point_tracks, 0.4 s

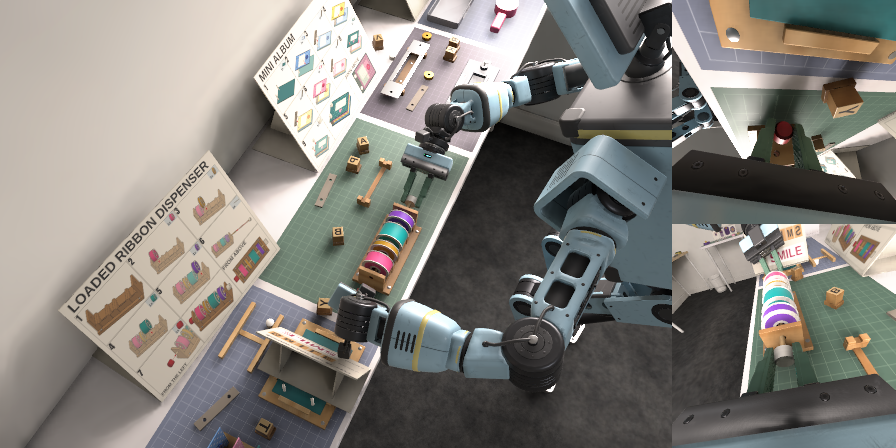R 177 -56 1450, -38 93 -4, -90 -36 25, 24. L 50 160 1330, 7 -6 100, -86 -51 3, 25. Base. Camera 1235, -1 -55 -84
0: (429.6, 152.0, 1.455)
1: (419.5, 202.5, 1.444)
2: (401.8, 196.0, 1.456)
10: (356.4, 308.3, 1.210)
11: (349.3, 292.1, 1.330)
12: (367.2, 302.7, 1.329)
base: (0.000, 0.000, 0.000)

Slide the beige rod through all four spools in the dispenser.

0: (428.6, 154.0, 1.451)
1: (413.5, 202.8, 1.444)
2: (405.5, 199.8, 1.449)
10: (356.5, 308.3, 1.210)
11: (354.3, 295.0, 1.330)
12: (362.3, 299.7, 1.329)
